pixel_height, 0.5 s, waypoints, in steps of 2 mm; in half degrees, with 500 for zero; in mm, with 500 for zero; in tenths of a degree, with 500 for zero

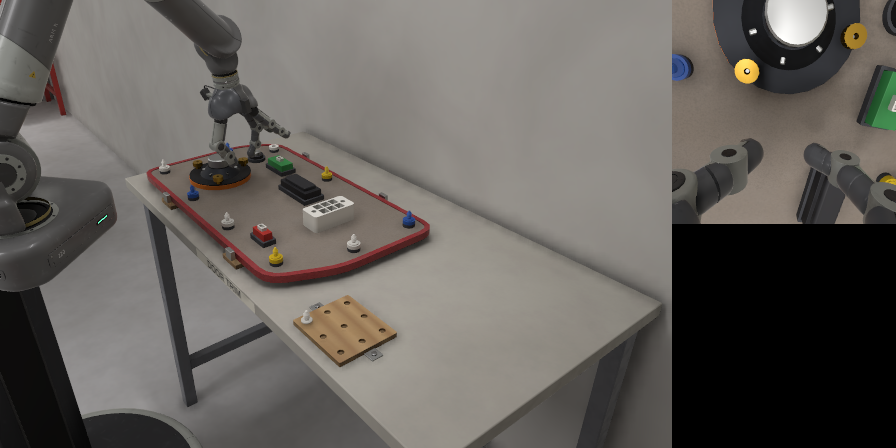R -241 528 1317, 8 99 9, 68 -12 72, 34, tips 0 -30 176, 30 123 158, 0 27 178, -30 122 159. Base. Camera 1516, -1 48 87, 100 2 0

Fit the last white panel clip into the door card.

R258184494499500500501t500500500i500502498m500500500r500503497 B500500500
